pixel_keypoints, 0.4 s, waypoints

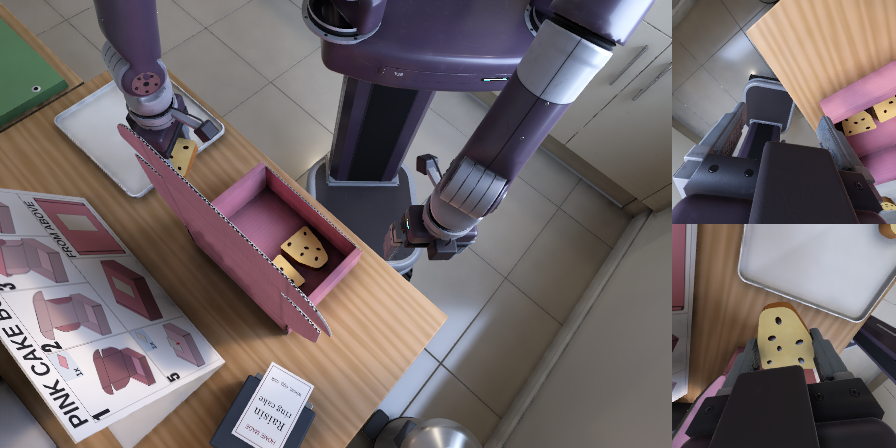R -288 -121 761, -11 39 91, 19 -89 41, 66. L 139 42 706, -11 40 91, -99 0 -12, 94. Base. Camera 782, 11 -40 -91

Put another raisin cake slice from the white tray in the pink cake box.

R350375459368465468363406462 L606492500548537500614536500 B500500500
